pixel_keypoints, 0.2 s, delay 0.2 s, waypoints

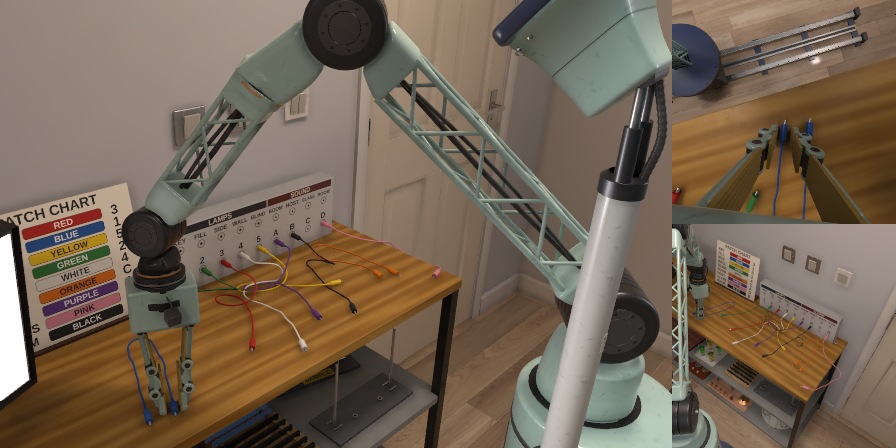R -308 327 1211, 0 95 32, -94 11 -32, 25. Camera 849, 4 -90 -43

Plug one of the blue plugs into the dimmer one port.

R331672500342754497331758504
